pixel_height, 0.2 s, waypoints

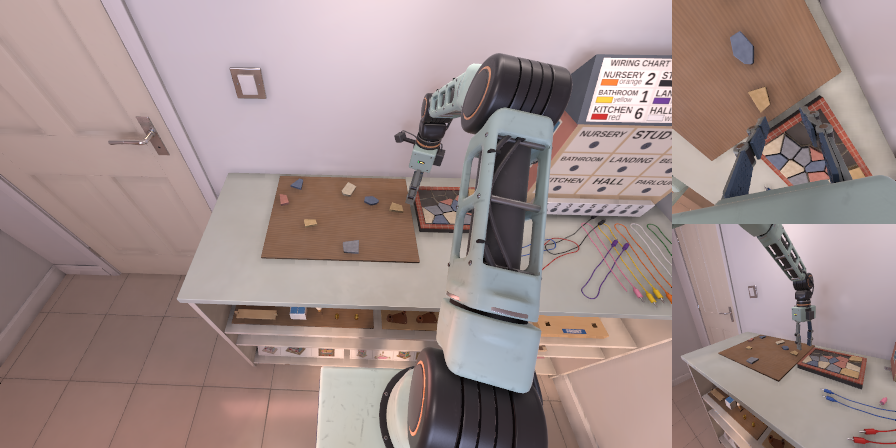R 246 635 638, 0 100 0, 39 0 92, 57. Base. Camera 707, 0 78 62, 100 0 0

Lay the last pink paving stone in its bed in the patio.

R392190073500496500500 B500500500
